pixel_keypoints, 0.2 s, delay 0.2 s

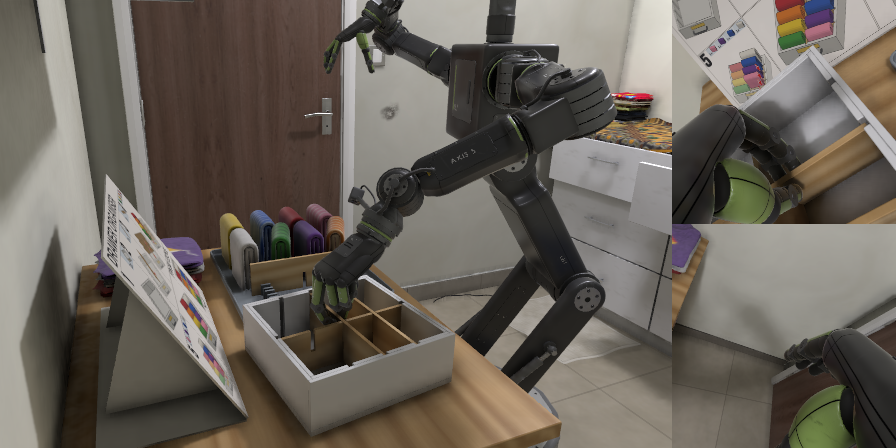R 39 -426 1444, 0 95 32, -100 2 -7, 96, tips 15 -12 123, 21 106 124, 4 106 125, -13 107 122, -28 104 102. L 0 147 846, -1 95 30, 87 -14 48, 6, tips 14 -37 125, 24 -58 126, 6 -59 126, -10 -42 56, -22 -41 51. Base. Camera 488, 0 -95 -32

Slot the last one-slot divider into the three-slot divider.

R513198500534268500492268500 L500528499508629502490636497t500505500i499498500m500497500r500502506l501502504 B500500500
